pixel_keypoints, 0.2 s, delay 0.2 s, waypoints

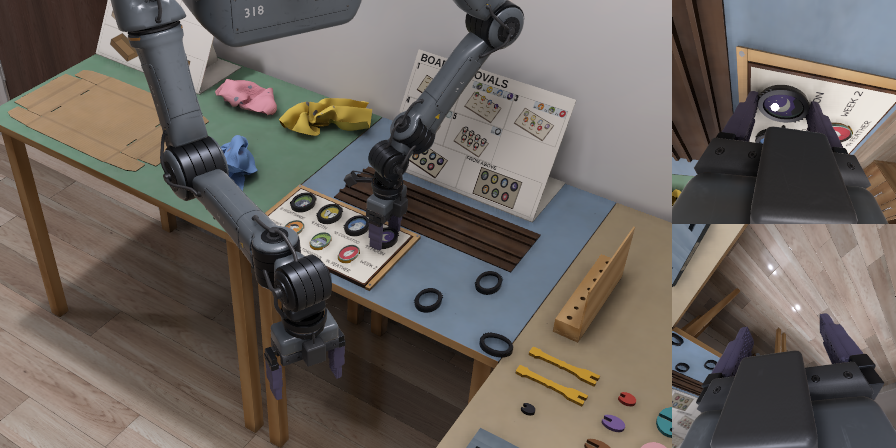R -48 248 1458, 0 77 63, -90 27 -33, 94. L 113 24 2077, 0 77 63, -57 52 -64, 69. Base. Camera 1361, 0 -77 -63

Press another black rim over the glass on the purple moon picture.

R468649500 L550452500536531499559498501 B500500500
